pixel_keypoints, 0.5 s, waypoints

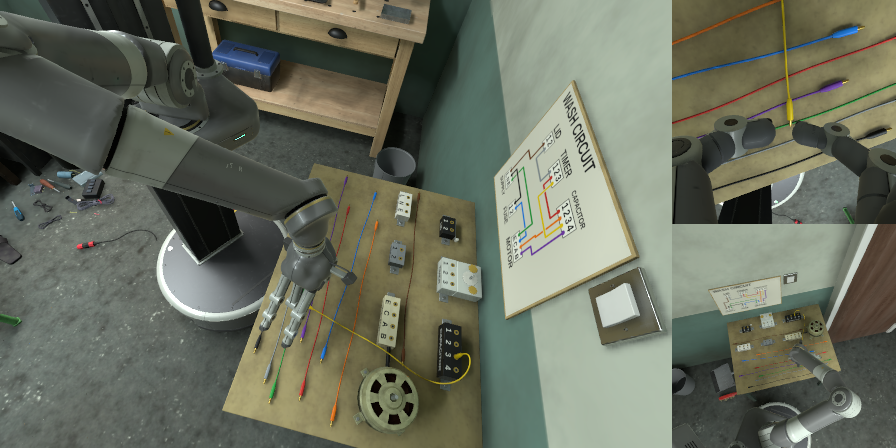R -53 159 710, -2 67 74, -57 60 -56, 14, tips 0 -20 158, 30 124 157, 0 18 160, -30 125 157. Base. Camera 760, 11 -53 -84

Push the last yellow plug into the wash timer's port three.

R474587574480619563472634564t500499500i500500500m500500500r500500500 B500500500
